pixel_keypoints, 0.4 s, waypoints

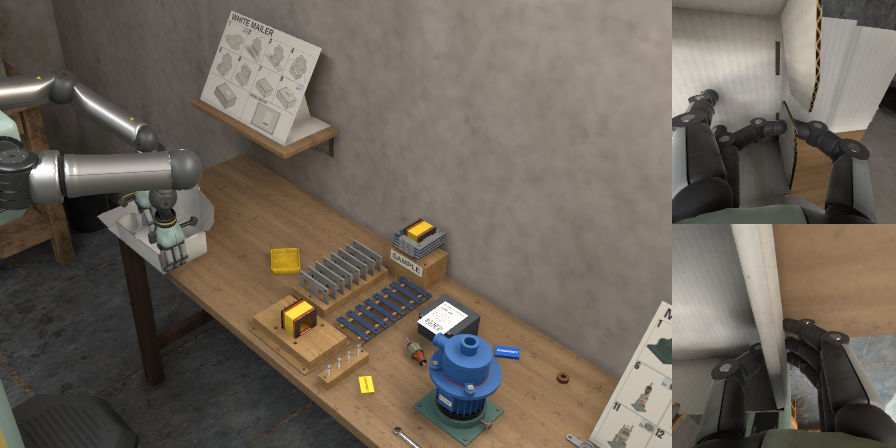R -481 114 2125, -3 81 59, 68 45 -58, 4, tips 0 -14 144, 23 6 146, 0 7 145, -23 8 146. L -595 -16 2297, -15 71 69, -65 -59 47, 0, tips 0 13 129, 23 -79 144, 0 -4 130, -23 -78 145. Base. Camera 2160, 2 -81 -58

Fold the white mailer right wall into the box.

R329506508335556502337559504t500523488i500484492m500487494r500482491 L311453501309491501313497502t500492495i500500500m500513492r500501500
